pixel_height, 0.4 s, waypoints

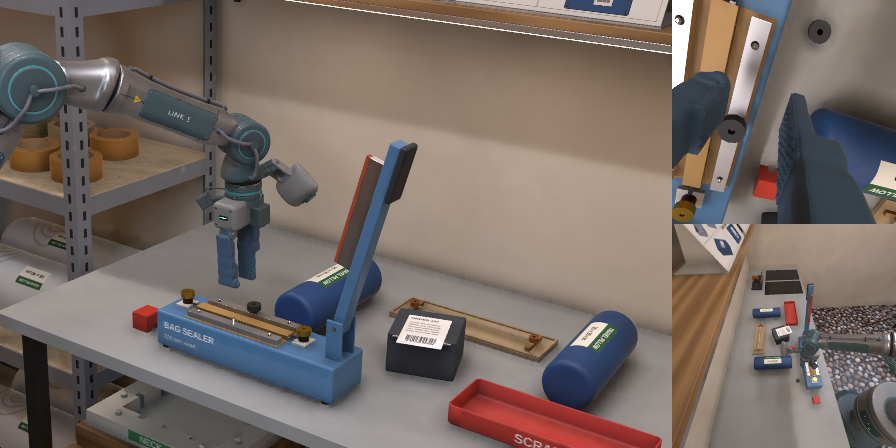R -129 722 1704, 3 100 3, 50 -4 86, 38. Base. Camera 854, 1 34 94, 100 -4 0

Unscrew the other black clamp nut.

R260283132504592494500
